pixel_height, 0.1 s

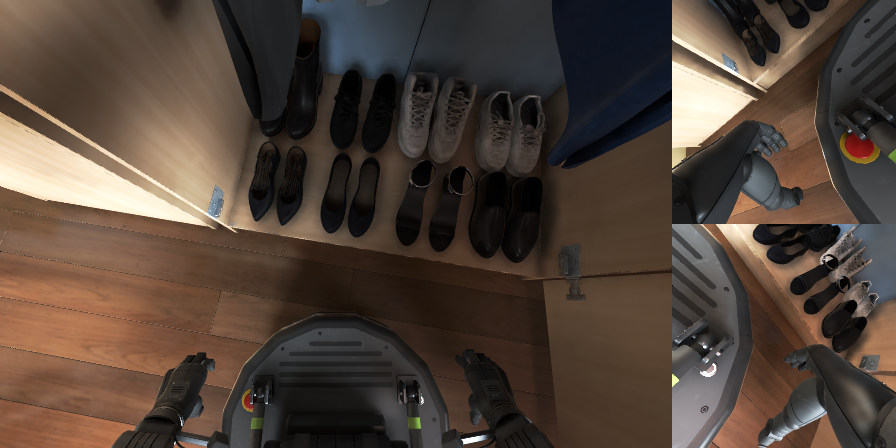R 288 701 -199, 12 93 -34, 0 34 94, 96, tips 15 -12 123, 21 106 124, 4 106 125, -13 107 122, -28 104 102. L -287 700 -200, -12 94 -33, -1 -33 -94, 63, tips 15 -8 124, 21 -86 125, 4 -86 125, -13 -86 122, -27 -88 110. Base. Head 0 46. Camera 869, 0 97 23, 100 0 0

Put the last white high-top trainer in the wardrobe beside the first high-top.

done
